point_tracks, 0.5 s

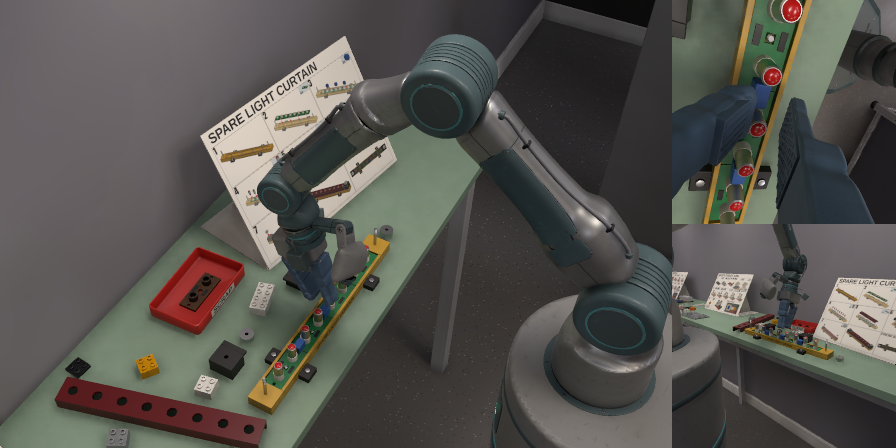R -15 128 1555, 27 77 58, 83 12 -54, 21. Base. Camera 1276, 0 -70 -71
0: (307.8, 243.9, 1.485)
1: (317.3, 292.5, 1.566)
2: (336.2, 296.4, 1.544)
base: (0.000, 0.000, 0.000)

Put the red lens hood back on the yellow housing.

0: (287.4, 229.9, 1.420)
1: (288.1, 278.3, 1.513)
2: (321.1, 291.6, 1.465)
